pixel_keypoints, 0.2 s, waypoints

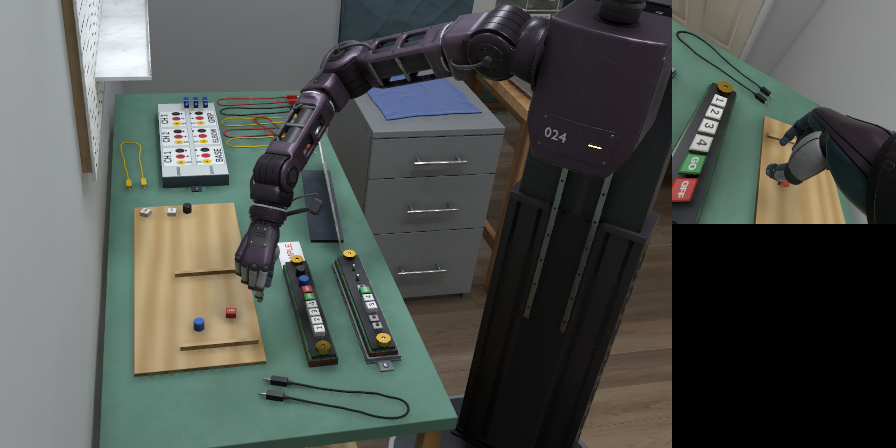R -126 113 1316, -7 83 55, -24 52 -82, 18, tips 13 18 105, 13 60 105, 5 37 62, -8 34 56, -18 33 50. Base. Camera 896, 7 -84 -54

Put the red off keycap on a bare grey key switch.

R394515514396592511394608514i500500500m500500500r500500499l500500499 B500500500
